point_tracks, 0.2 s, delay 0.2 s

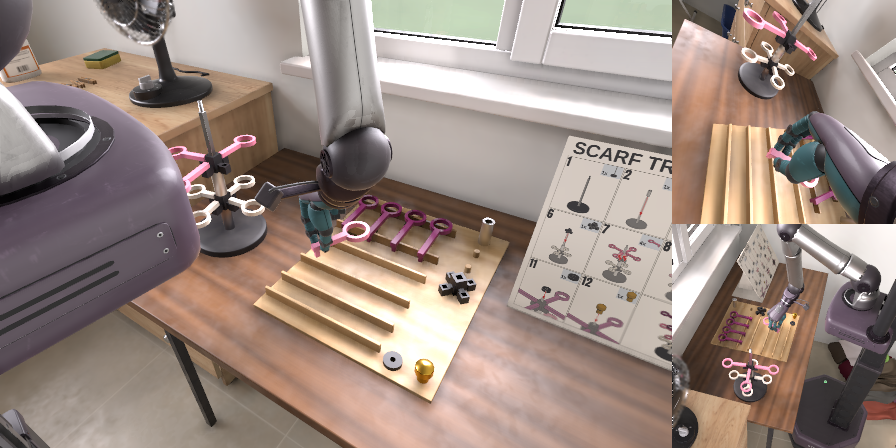R -24 26 664, 6 78 63, -41 -55 73, 7, tips 15 34 124, 24 56 125, 6 57 125, -10 43 56, -22 42 51. Base. Camera 563, -3 -79 -61
0: (313.0, 176.7, 0.589)
1: (323.5, 243.9, 0.654)
2: (317.1, 234.2, 0.674)
3: (0.015, 0.034, 0.124)
4: (0.024, 0.056, 0.125)
5: (0.006, 0.057, 0.125)
6: (-0.010, 0.043, 0.056)
7: (-0.022, 0.042, 0.051)
base: (0.000, 0.000, 0.000)

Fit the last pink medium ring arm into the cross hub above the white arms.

0: (248.2, 107.8, 0.599)
1: (260.9, 180.2, 0.667)
2: (263.7, 173.7, 0.682)
3: (0.017, 0.048, 0.120)
4: (0.022, 0.048, 0.122)
5: (0.006, 0.050, 0.122)
7: (-0.021, 0.041, 0.051)
